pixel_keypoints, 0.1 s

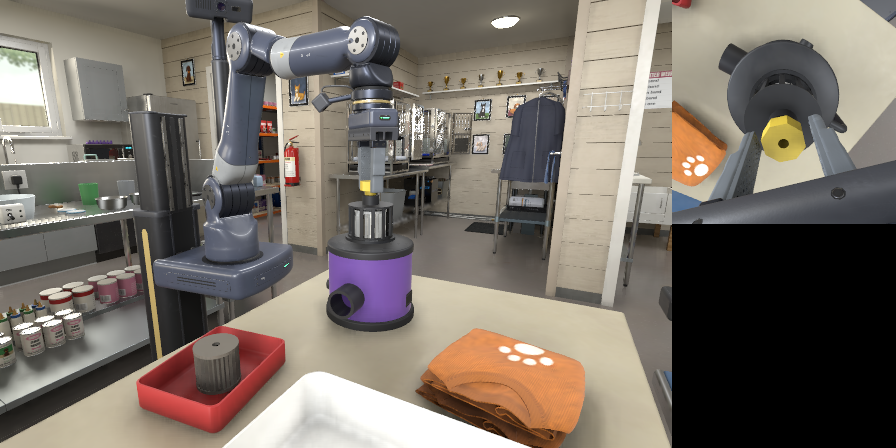R 60 -70 630, 1 98 21, -27 -20 94, 46. Base. Camera 299, -1 -98 -21

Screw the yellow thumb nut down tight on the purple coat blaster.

R534332500549442512519437487 B500500500
